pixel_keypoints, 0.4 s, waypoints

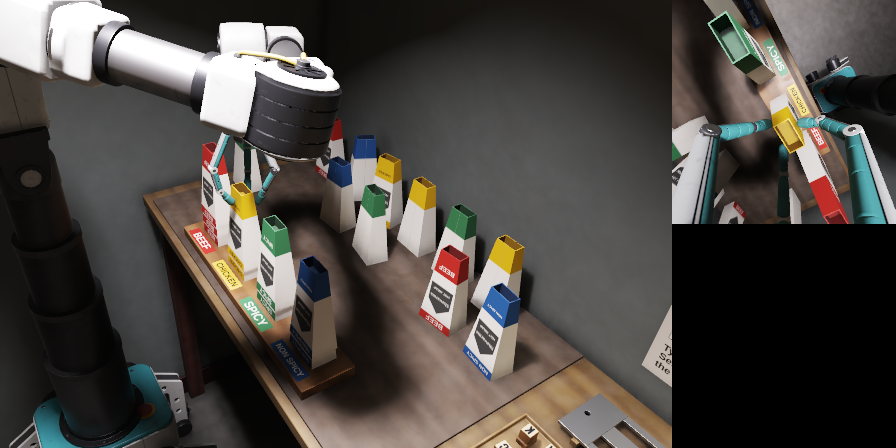R -176 -56 1123, -6 82 57, -89 -30 34, 42, tips 0 -27 199, 26 15 200, -23 12 199. Base. Camera 1616, 3 -82 -58

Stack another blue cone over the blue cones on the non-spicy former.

R412325475433422472395403480t500487501i509506500m488508501 B500500500
